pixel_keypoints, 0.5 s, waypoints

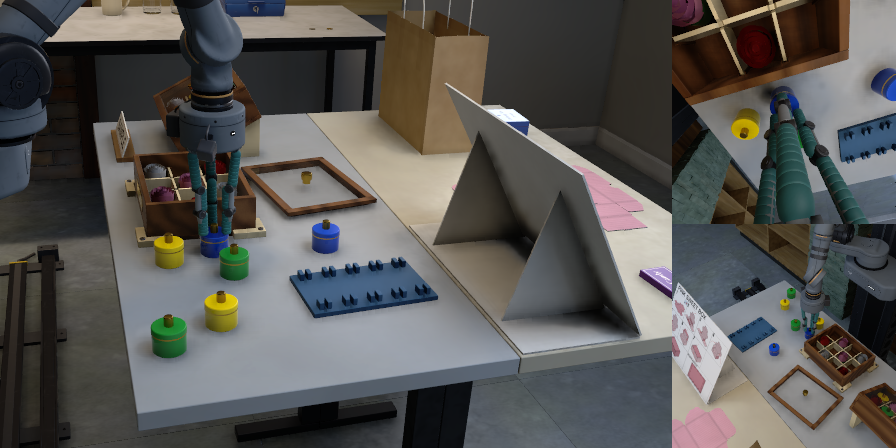R -198 -1 1353, -5 90 42, 71 -27 65, 27. Base. Camera 1435, 5 -90 -42

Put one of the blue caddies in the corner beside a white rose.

R377395500372501507382495494 B500500500
